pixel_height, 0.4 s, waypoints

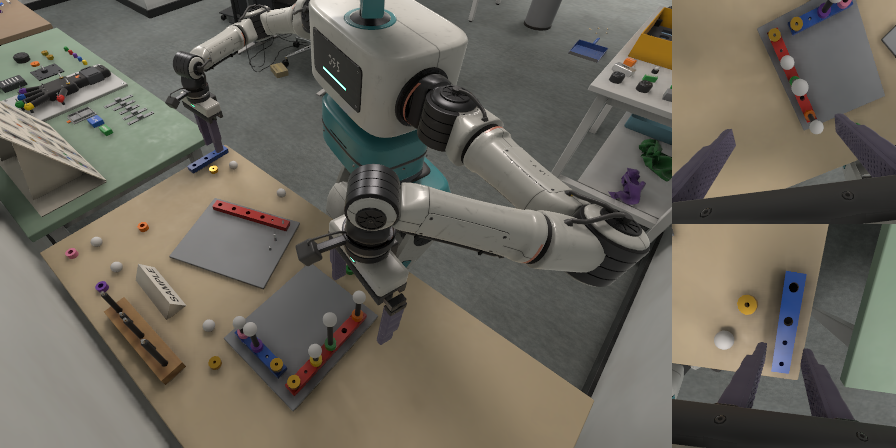R -385 755 945, 0 100 0, -75 0 67, 45. L 42 576 301, 0 100 0, -52 0 85, 128. Base. Camera 804, 0 77 63, 100 0 0

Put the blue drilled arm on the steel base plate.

R215151015 L359301228 B500500500
